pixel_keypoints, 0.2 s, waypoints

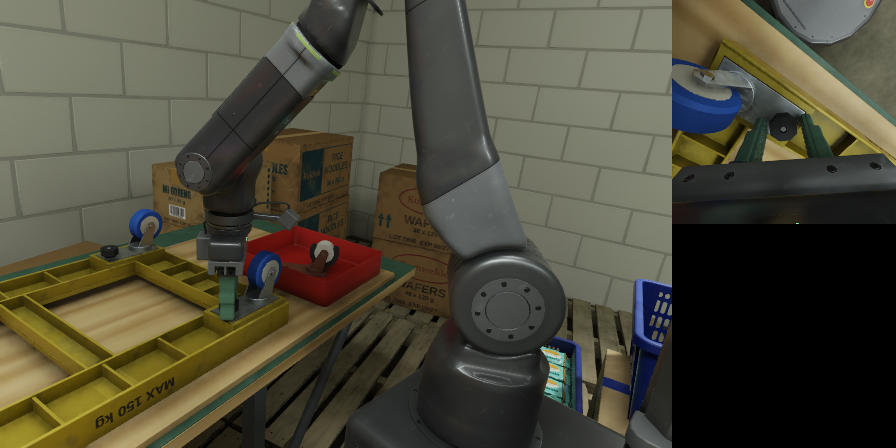R -165 123 681, -8 95 30, 12 31 -94, 40. Base. Camera 413, 8 -95 -30

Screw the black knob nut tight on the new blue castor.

R393507502392603500394631502 B500500500
